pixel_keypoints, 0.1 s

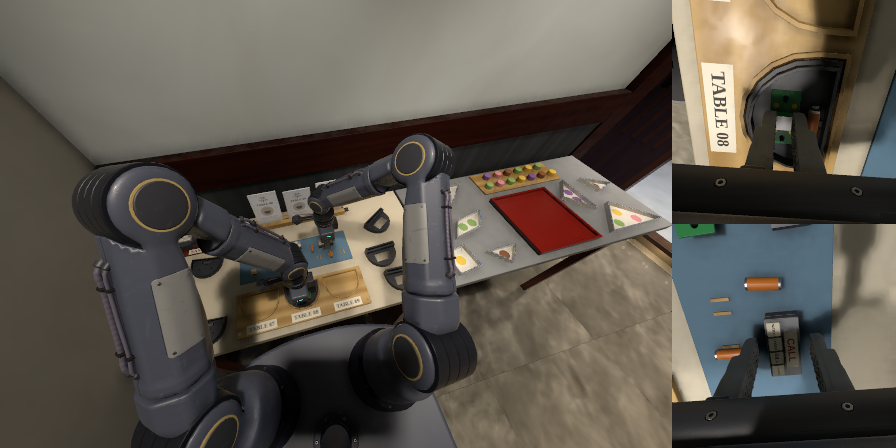R -40 61 836, 0 60 80, -26 -77 58, 44. L -108 222 709, 0 60 80, -25 -77 58, 13. Base. Camera 727, 0 -60 -80

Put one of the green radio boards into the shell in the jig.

R487494500489531508487516493 L460580500464592506466614494 B500500500
